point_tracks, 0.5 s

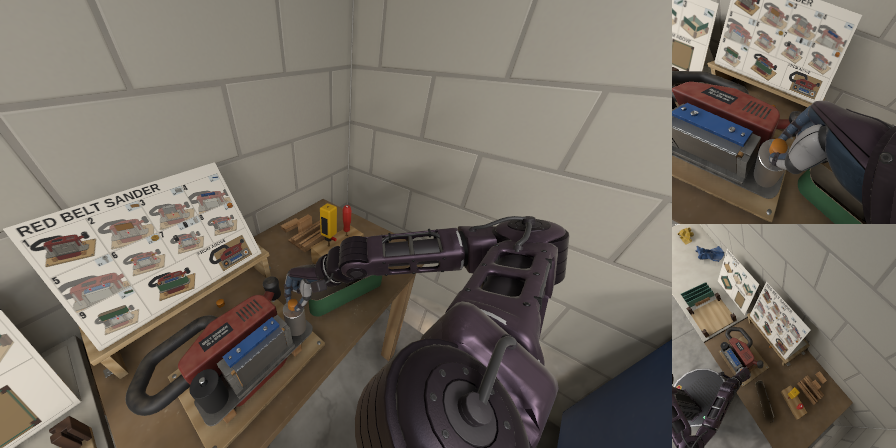R -95 174 564, -32 89 33, -72 -45 53, 8, tips 12 24 104, 13 53 105, 5 38 52, -8 36 47, -18 35 43. Base. Head -58 37. Camera 659, 0 -80 -60
0: (307.4, 255.7, 0.524)
1: (296.2, 305.3, 0.556)
2: (288.1, 297.5, 0.571)
3: (0.012, 0.024, 0.104)
4: (0.013, 0.053, 0.105)
5: (0.005, 0.038, 0.052)
6: (-0.008, 0.036, 0.047)
7: (-0.018, 0.035, 0.043)
base: (0.000, 0.000, 0.000)
head: (-1.011, 0.640)

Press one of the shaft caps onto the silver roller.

0: (307.6, 256.2, 0.525)
1: (295.1, 304.6, 0.559)
2: (289.4, 299.0, 0.570)
3: (0.017, 0.059, 0.087)
4: (0.019, 0.020, 0.086)
5: (0.005, 0.038, 0.053)
6: (-0.009, 0.035, 0.047)
